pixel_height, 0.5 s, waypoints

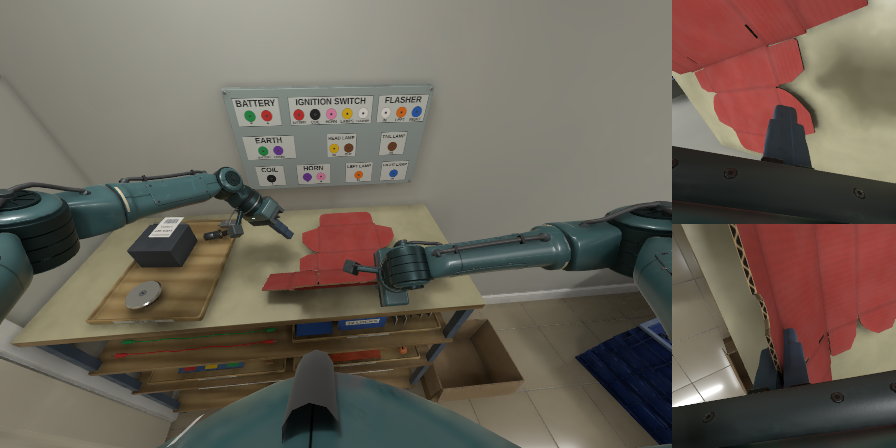R 107 480 325, -4 89 45, -8 -46 89, 3. L -135 451 467, 57 82 5, -73 48 49, 0. Base. Camera 552, 0 66 75, 100 0 0

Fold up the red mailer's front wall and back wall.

R380279087517500502497 L294233093525536502501 B500500500
